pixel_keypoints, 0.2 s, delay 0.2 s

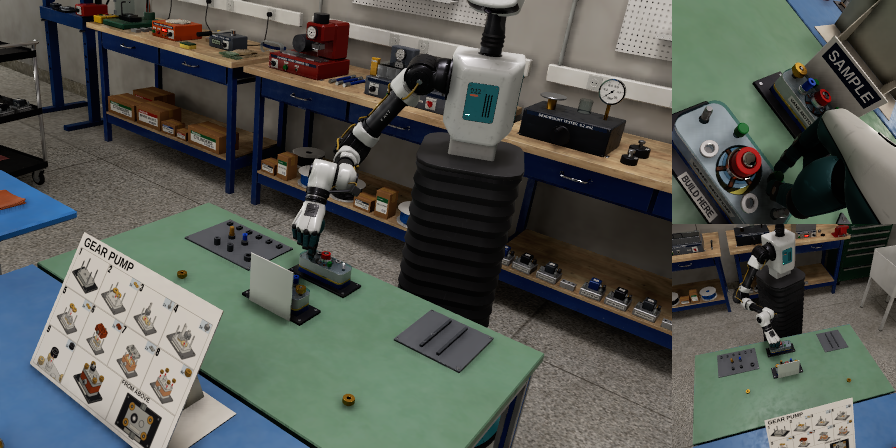R -67 79 1761, -8 90 42, -26 39 -88, 1, tips 15 35 125, 16 57 126, 6 45 63, -10 43 56, -22 42 51. Base. Camera 905, 9 -90 -43

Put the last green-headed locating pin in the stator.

R478483500477539502474546498t500497500i499503500m500500500r500500500l500500500 B500500500
